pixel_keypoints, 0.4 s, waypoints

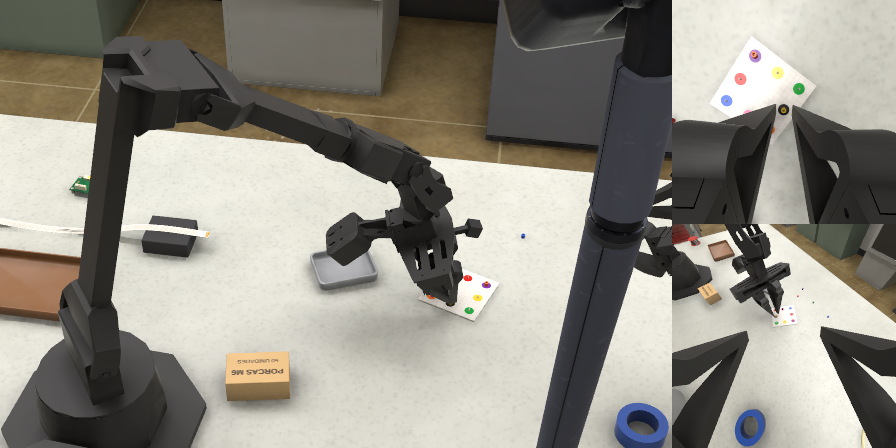R 302 5 1163, -66 12 74, 59 -53 61, 66. L 133 81 1339, 29 71 64, 4 66 -75, 15. Camera 967, -1 -75 -66

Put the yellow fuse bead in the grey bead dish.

R877484500 L586499503611621503607591503
